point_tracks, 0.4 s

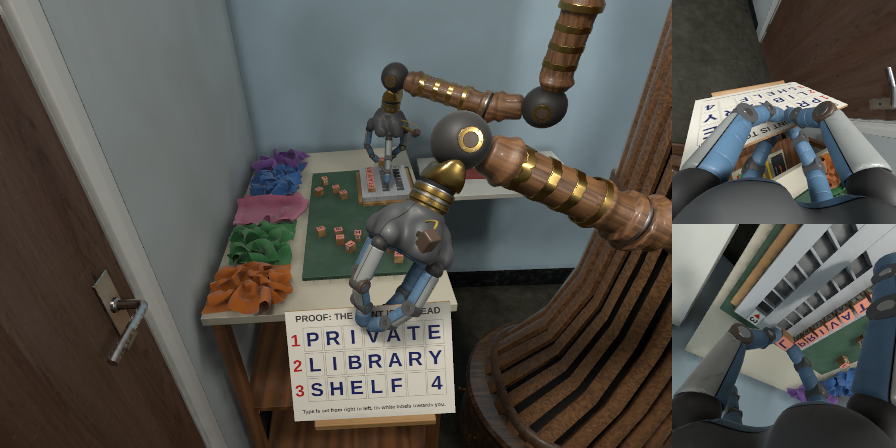R 159 -225 1425, -5 74 68, -100 -4 -4, 19, tips 0 -18 179, 137 0 165, 0 20 179, -138 0 165. L 49 137 612, -44 89 11, -66 -24 -71, 4, tips 0 12 175, 11 0 175, 0 -12 176, -11 -1 176. Base. Camera 1484, -8 -83 -55
0: (386.6, 125.2, 1.344)
1: (387.5, 157.0, 1.425)
2: (376.2, 156.6, 1.424)
3: (0.000, -0.018, 0.179)
4: (0.137, 0.000, 0.165)
5: (0.000, 0.020, 0.179)
6: (-0.138, 0.000, 0.165)
10: (406.1, 243.8, 0.599)
11: (363.6, 316.2, 0.603)
12: (373.5, 317.5, 0.620)
13: (0.000, 0.012, 0.175)
14: (0.011, 0.000, 0.175)
15: (0.000, -0.012, 0.176)
16: (-0.011, -0.001, 0.176)
base: (0.000, 0.000, 0.000)

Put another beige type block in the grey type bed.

0: (387.1, 130.3, 1.352)
1: (385.3, 161.5, 1.433)
2: (378.5, 161.2, 1.432)
3: (0.000, -0.016, 0.178)
5: (0.000, 0.015, 0.178)
10: (406.2, 243.4, 0.599)
11: (364.5, 316.0, 0.604)
12: (372.8, 317.1, 0.619)
13: (-0.005, -0.010, 0.159)
14: (-0.023, -0.018, 0.145)
15: (0.018, 0.026, 0.142)
16: (0.022, 0.015, 0.148)
